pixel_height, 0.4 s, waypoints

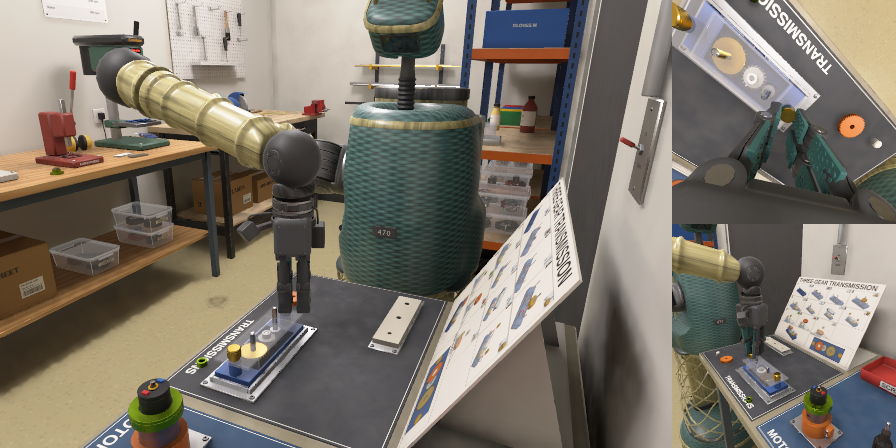R -65 360 675, -1 100 -1, -4 1 100, 18. Camera 429, 0 32 95, 100 -1 0

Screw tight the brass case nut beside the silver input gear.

R293300066499546499510
